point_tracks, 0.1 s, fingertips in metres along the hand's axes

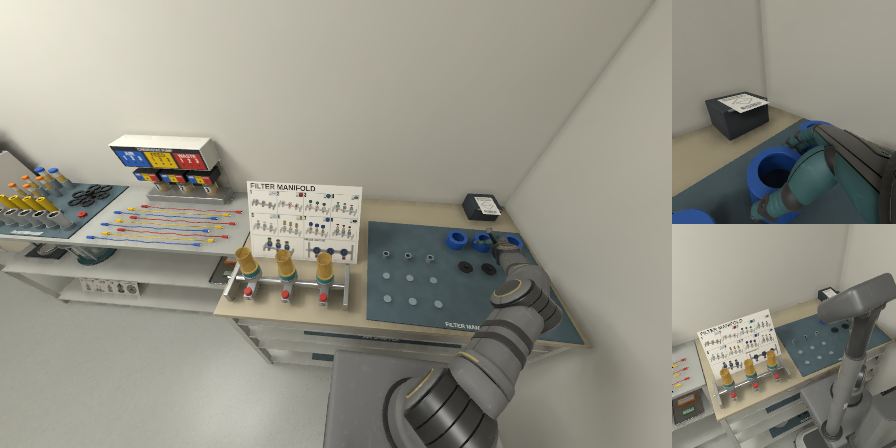R 602 66 906, -20 0 98, 96 -20 19, 70, tips 13 -3 104, 18 80 106, 3 79 105. Base. Camera 1551, 0 -69 -73
0: (512.9, 241.9, 0.788)
1: (474.6, 241.7, 0.897)
2: (493.0, 236.9, 0.915)
3 thumb: (0.013, -0.003, 0.104)
4 index: (0.018, 0.080, 0.106)
5 middle: (0.003, 0.079, 0.105)
base: (0.000, 0.000, 0.000)

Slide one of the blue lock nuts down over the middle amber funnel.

3 thumb: (0.013, -0.004, 0.105)
4 index: (0.018, 0.077, 0.106)
5 middle: (0.004, 0.081, 0.105)
